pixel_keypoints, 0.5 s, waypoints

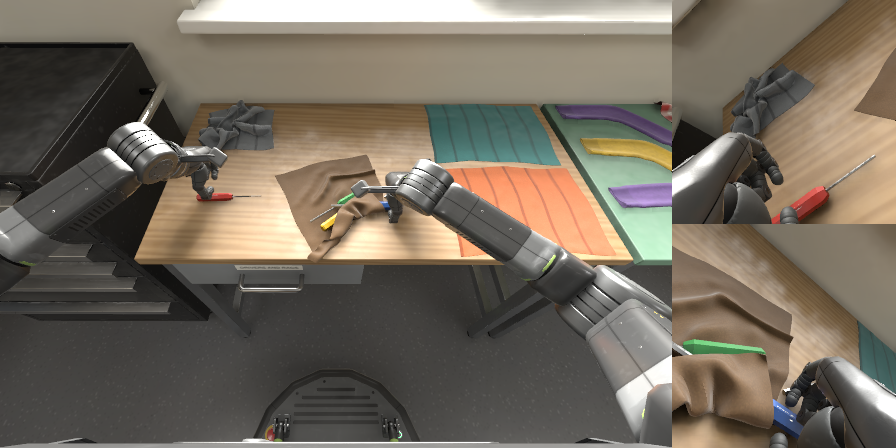R 128 -36 700, 0 56 83, 1 -83 56, 16, tips 17 25 107, 17 69 108, 6 44 74, -10 40 66, -21 39 59. L -279 -85 677, 0 56 83, 0 83 -56, 13, tips 18 -27 107, 17 -67 108, 6 -43 74, -10 -40 66, -21 -40 59. Base. Head 0 52. Camera 1338, 0 -56 -83

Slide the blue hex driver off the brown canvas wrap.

R562423502554484505552469498t500505500i501492500m500500500r500500500l500500500 L356381500375453497379433503t500500500i500500500m500500500l500500500 E499500
